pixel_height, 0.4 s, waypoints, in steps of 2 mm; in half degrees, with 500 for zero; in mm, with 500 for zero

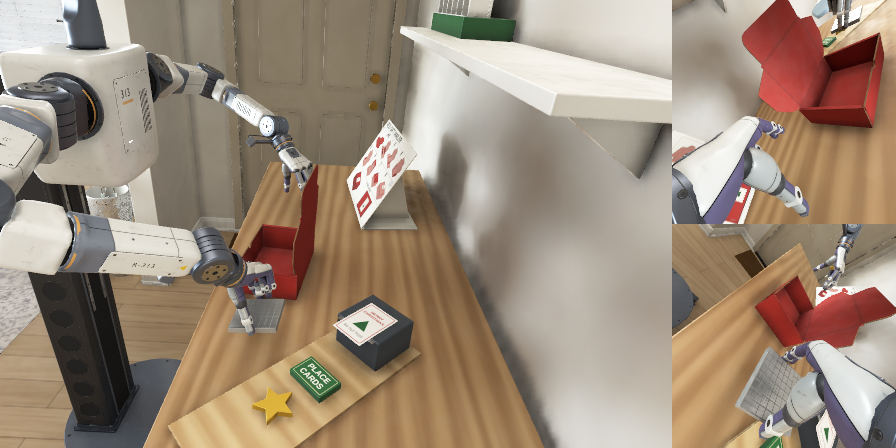R -127 570 694, 34 94 -3, 8 0 100, 96, tips 15 -12 123, 23 94 127, 7 103 126, -10 42 56, -22 42 51. L -90 540 1232, 15 98 -10, -64 17 75, 96, tips 15 12 122, 23 -106 124, 6 -107 126, -10 -40 66, -21 -39 60. Camera 1485, 3 46 89, 100 -6 0

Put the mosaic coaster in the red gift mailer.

R298347445500440500485t500506501i500493501m500499500r500500500l501499500 L296191473500500500499t500500500i500500500m500500500r500500500l500500499
